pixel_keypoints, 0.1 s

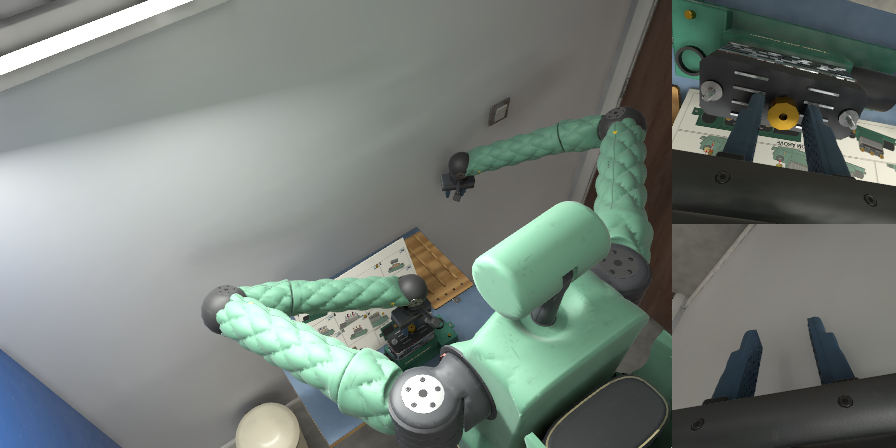R 437 -112 2017, 9 40 91, -99 9 5, 41. L 226 312 1647, 10 64 77, -84 47 -28, 34. Base. Camera 1636, -10 -64 -76

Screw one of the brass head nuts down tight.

R620430500 L574622500567659501580647499
